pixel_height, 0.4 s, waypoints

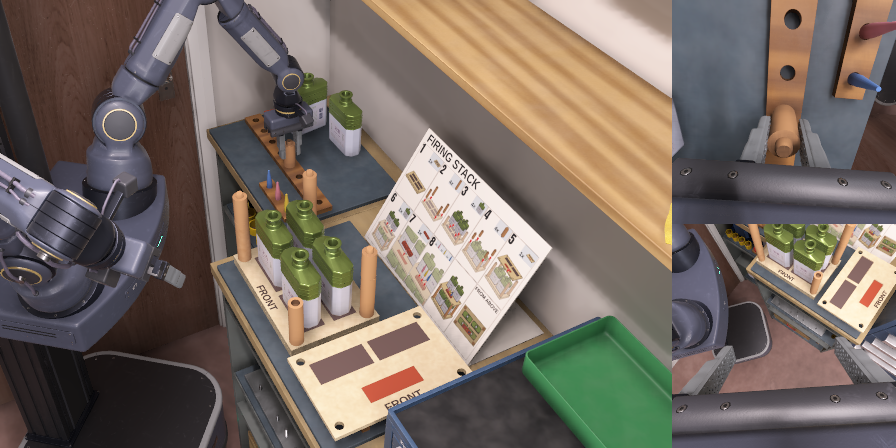R -275 860 848, 21 84 50, 93 0 -38, 110. L -99 1231 1624, 0 100 0, -89 0 -46, 29. Base. Camera 1300, 1 67 74, 100 -1 0

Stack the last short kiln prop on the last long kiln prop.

R141267440500500500500 L288142110500500500495 B500500500
